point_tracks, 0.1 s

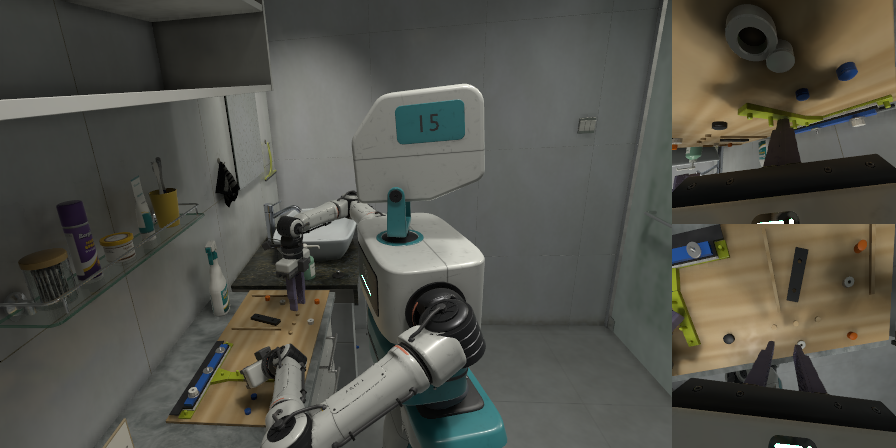R -122 252 1299, 6 94 33, 43 -32 84, 36. L -239 402 1116, -52 36 77, -73 27 -63, 0. Base. Camera 765, -7 -94 -33
0: (293.2, 268.1, 1.260)
1: (292.2, 306.6, 1.276)
2: (301.1, 298.1, 1.323)
10: (264.9, 366.2, 1.024)
11: (244.5, 372.0, 1.110)
12: (250.8, 368.4, 1.123)
base: (0.000, 0.000, 0.000)

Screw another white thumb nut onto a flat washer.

0: (301.5, 266.6, 1.290)
1: (301.9, 304.5, 1.304)
2: (307.9, 295.8, 1.354)
10: (265.1, 368.2, 1.025)
11: (244.9, 374.8, 1.111)
12: (251.3, 371.1, 1.124)
